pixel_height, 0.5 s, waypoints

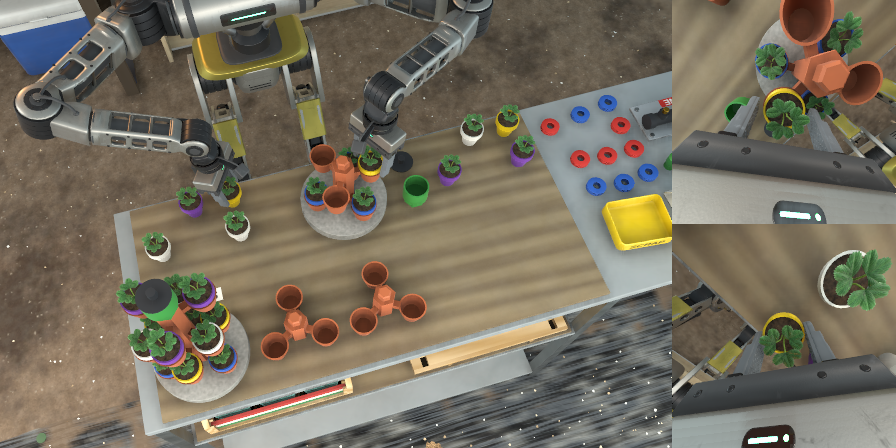R -281 1263 704, 13 99 -3, -25 1 -97, 53. L 43 1164 717, -10 99 -10, -72 0 69, 66. Base. Camera 1325, -2 90 44, 100 3 0

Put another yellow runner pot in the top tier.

R230176118500500500496 L381139222500498500500 B500500500
